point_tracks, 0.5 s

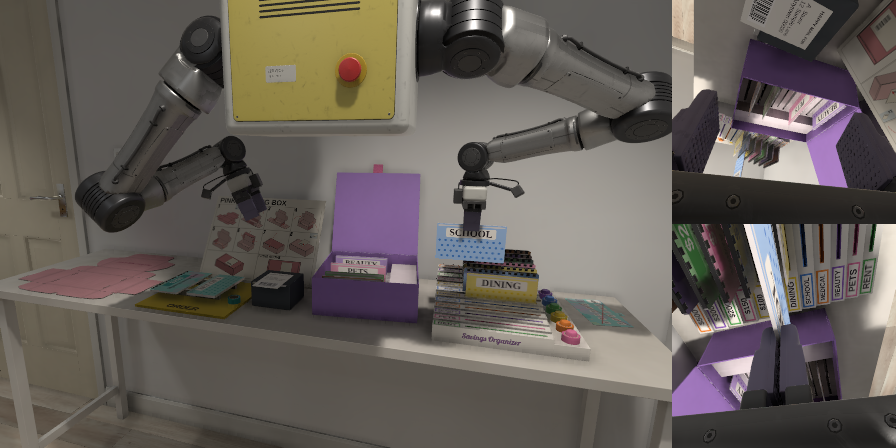R 344 5 995, 0 98 20, -26 20 -94, 1. L -223 -36 1080, 39 91 17, 3 -20 98, 94. Base. Camera 1253, 0 -98 -20
0: (473.9, 177.6, 0.970)
1: (470.1, 224.0, 1.005)
2: (470.6, 225.7, 0.985)
10: (235.6, 169.7, 1.059)
11: (258.8, 206.9, 1.135)
12: (249.4, 213.6, 1.024)
base: (0.000, 0.000, 0.000)

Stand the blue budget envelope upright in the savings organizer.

0: (507.4, 205.1, 0.934)
1: (502.5, 252.6, 0.967)
2: (503.5, 254.7, 0.947)
10: (235.7, 169.7, 1.059)
11: (258.9, 206.9, 1.135)
12: (249.5, 213.7, 1.024)
